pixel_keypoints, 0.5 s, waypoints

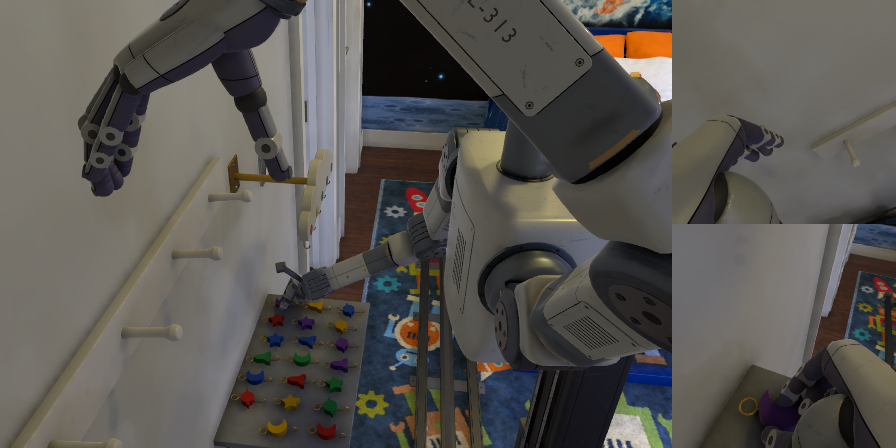R -149 222 1715, -53 69 49, 8 -53 84, 8, tips 15 30 124, 16 62 125, 6 44 74, -10 40 65, -21 39 59. L -100 -42 440, 0 84 54, 100 0 0, 96, tips 15 12 123, 21 -106 124, 4 -106 125, -13 -107 122, -28 -104 102. Base. Camera 1120, 0 -85 -53

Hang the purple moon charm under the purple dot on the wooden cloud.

R487546473458586473459580469t501512497i502489497m500500495r500500494l501500495 L338154500 B500500500
